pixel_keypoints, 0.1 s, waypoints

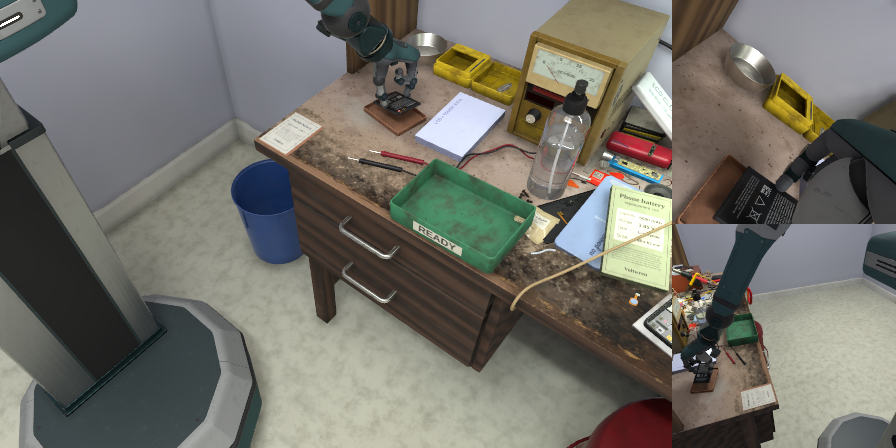R 116 -245 1033, 7 67 74, 84 -44 32, 25, tips 15 18 124, 15 71 125, 6 45 63. Camera 685, -5 -65 -76

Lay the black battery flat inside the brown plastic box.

R562219498554311501567302496t501514498i502485496m500500500
